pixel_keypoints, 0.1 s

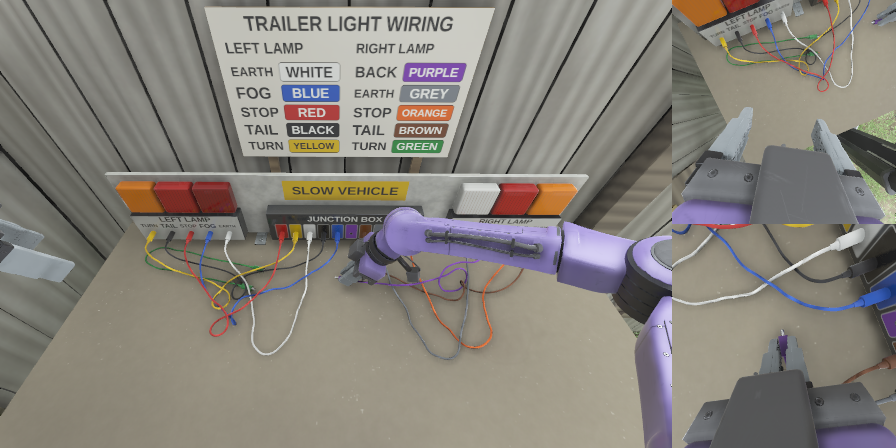R 26 122 686, -50 53 69, 19 -71 68, 11. L -404 42 403, 21 41 89, 83 40 -38, 80. Base. Head 0 46. Camera 624, 0 -69 -72

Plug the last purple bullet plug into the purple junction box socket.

R540533465509568491512557478 L109488499 B500500500
